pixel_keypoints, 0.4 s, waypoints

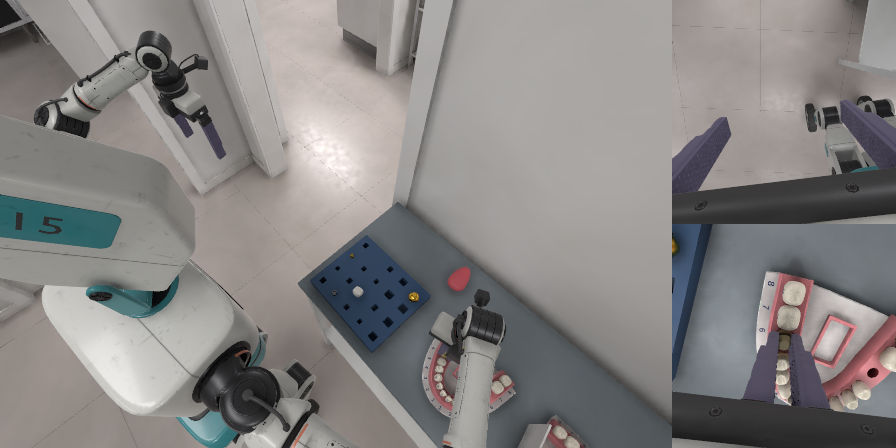R 273 315 812, 5 51 86, 81 48 -33, 13. L -361 -223 905, 5 51 86, 78 51 -35, 128. Base. Camera 1786, -5 -51 -86

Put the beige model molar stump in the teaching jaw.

R622675509600683510616699505 L348324500 B500500500
